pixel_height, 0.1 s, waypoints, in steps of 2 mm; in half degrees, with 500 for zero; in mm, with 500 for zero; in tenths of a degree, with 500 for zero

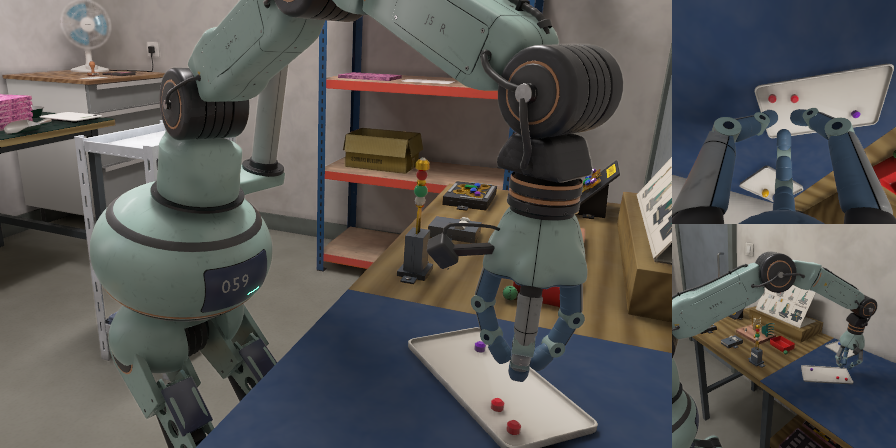R 183 296 489, 0 100 2, 33 -1 95, 18, tips 0 -17 147, 15 9 147, -15 8 147. Base. Camera 1172, 1 32 95, 100 -2 0

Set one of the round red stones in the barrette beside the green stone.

R517400420499501500501t500500499i500500500m500500500 B500500500
